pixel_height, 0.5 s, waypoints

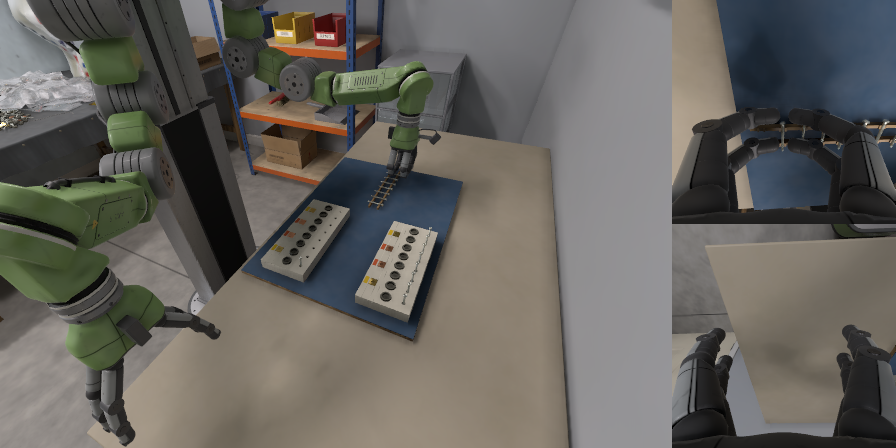R -249 425 186, 16 98 -8, 45 0 90, 126, tips 18 -74 147, 18 74 147, -18 74 147, -18 -74 147. L 175 491 783, -3 100 -6, -44 -7 -89, 8, tips 18 12 131, 18 -12 131, -18 -12 130, -18 12 130. Base. Camera 516, -2 66 75, 100 3 0

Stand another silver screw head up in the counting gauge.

R165372091 L399176016500499500499t500500500i500500500m500500500r500500500 B500500500
